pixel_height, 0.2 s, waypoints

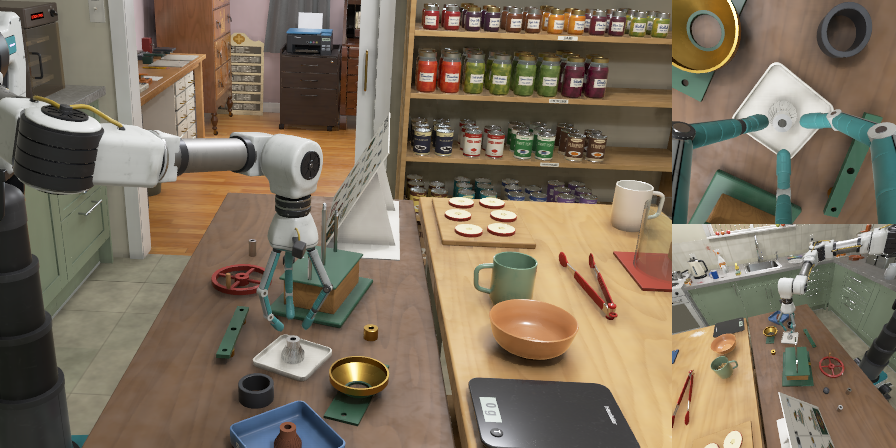R -59 617 1099, 0 100 -1, -94 0 34, 38, tips 0 -25 199, 22 13 199, -22 12 200. Base. Camera 700, 1 37 93, 100 -3 0

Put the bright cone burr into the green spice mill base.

R291322076500500500499t500500500i499499500m500500500 B500500500
